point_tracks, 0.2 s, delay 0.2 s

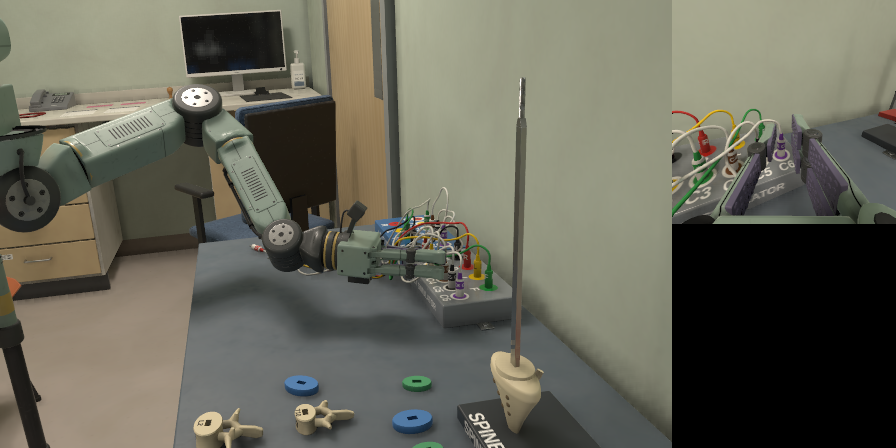R 154 58 988, 97 9 -23, -24 29 -93, 19. Base. Camera 1221, -6 -95 -30
0: (358.3, 252.2, 1.016)
1: (434.0, 255.7, 1.006)
2: (431.5, 264.2, 0.970)
base: (0.000, 0.000, 0.000)

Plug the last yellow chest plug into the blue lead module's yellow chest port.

0: (352.3, 216.5, 1.056)
1: (422.2, 232.5, 1.019)
2: (412.3, 239.9, 0.987)
